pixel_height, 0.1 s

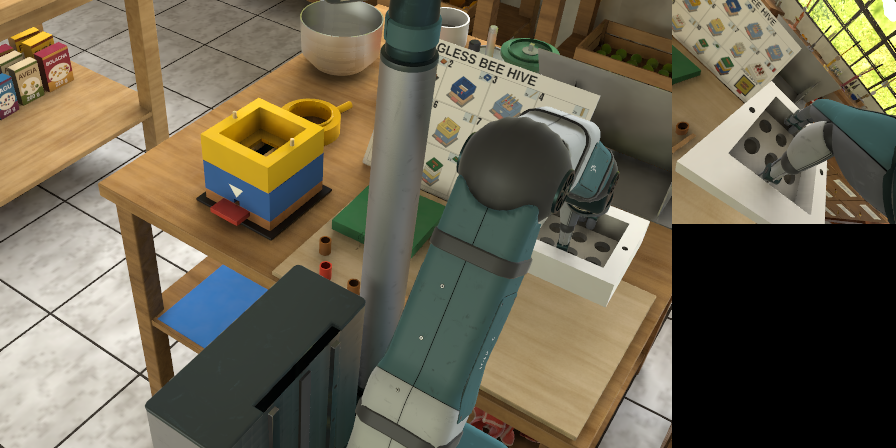R 400 821 924, 2 100 1, 55 -2 84, 87, tips 16 1 127, 21 106 124, 4 100 127. Base. Camera 1053, 2 66 75, 100 -4 0

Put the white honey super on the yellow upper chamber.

R571235233500500500509t507453476i500500500m495538484 B481500500
